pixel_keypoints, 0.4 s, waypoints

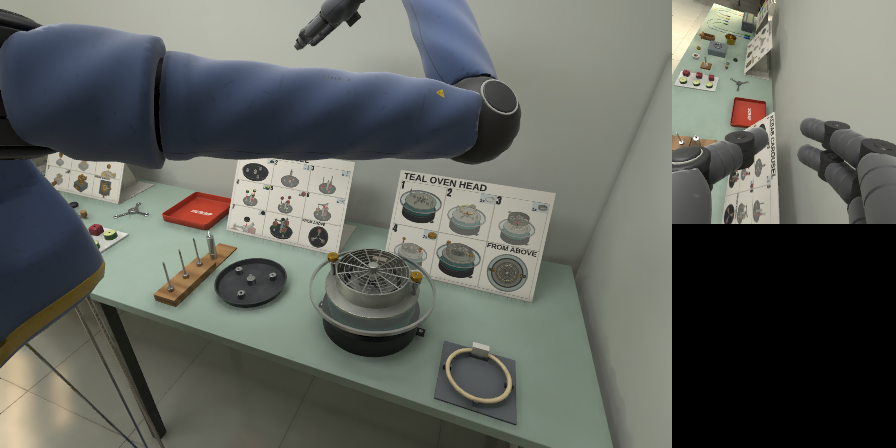R -73 -468 956, -64 22 74, 45 -67 59, 30, tips 0 -27 177, 15 25 178, -15 25 178. Base. Camera 725, 0 -85 -53

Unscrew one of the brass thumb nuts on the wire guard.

R521233462490298461500285471t500500499i500500500m500500500 B500500500
